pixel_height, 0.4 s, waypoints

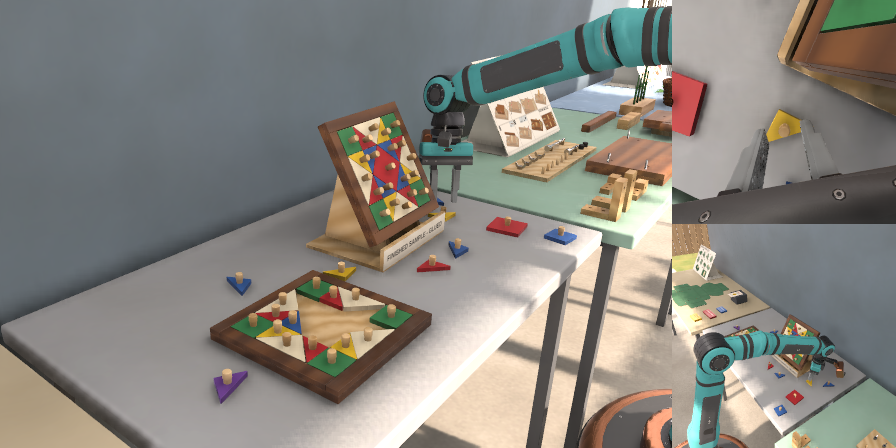R 245 474 1285, 0 98 -21, -100 0 -1, 34. Base. Camera 526, 0 39 92, 100 -1 0

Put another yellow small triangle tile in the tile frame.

R442207024500500500500 B500500500
